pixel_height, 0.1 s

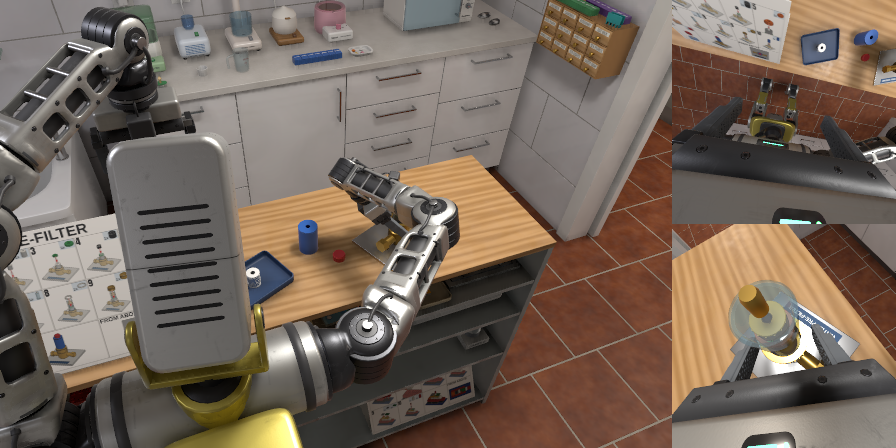R 168 854 923, 68 73 4, 6 0 -100, 74. L -273 467 616, 0 100 0, 94 0 35, 110. Base. Camera 931, 1 68 73, 100 -1 0

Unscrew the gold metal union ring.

R399219077500532500500 L155169464 B500500500
